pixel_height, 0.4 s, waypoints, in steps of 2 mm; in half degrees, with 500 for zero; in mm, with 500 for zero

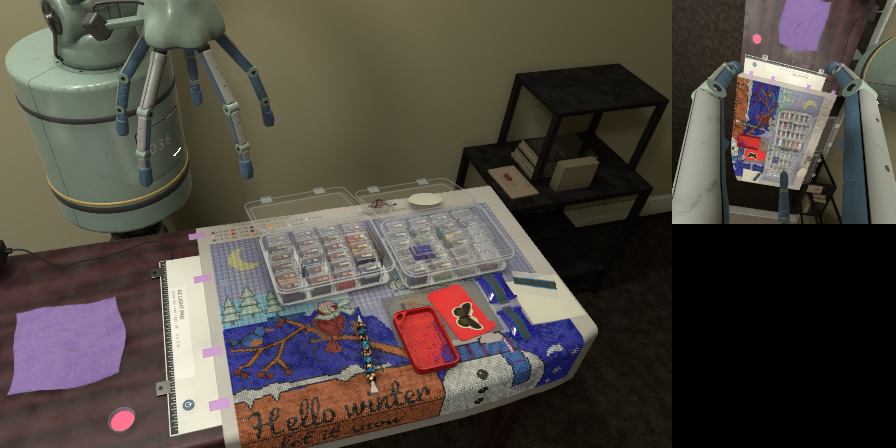R -164 414 621, 0 100 0, 43 0 90, 182, tips 0 -100 192, 95 -31 192, 59 81 192, -59 81 192, -95 -31 192. Camera 1544, 3 67 74, 100 -4 0

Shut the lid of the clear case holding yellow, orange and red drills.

R202136563498504500479t500515504i479507506m487482506r513482506l521507506
